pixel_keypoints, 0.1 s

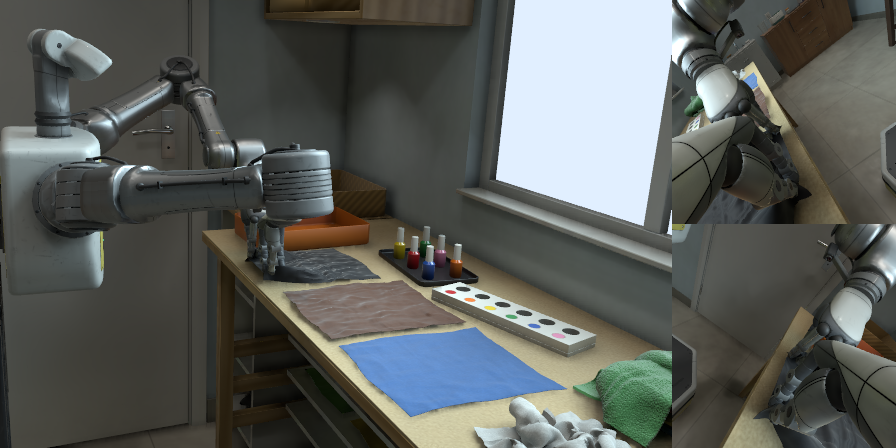R -142 90 1546, -5 97 25, -41 -25 88, 0, tips 17 40 135, 25 54 136, 7 54 137, -12 52 131. L -187 63 1640, -5 97 25, -41 -24 88, 0, tips 17 -42 135, 26 -55 136, 6 -54 137, -11 -51 132. Base. Camera 517, 5 -97 -25

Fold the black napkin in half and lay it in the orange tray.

R433487500t502520493i497491496m499493496r500500500 L418470501416545501418548501t502482493i497508497m499507496r500499500 B500500500
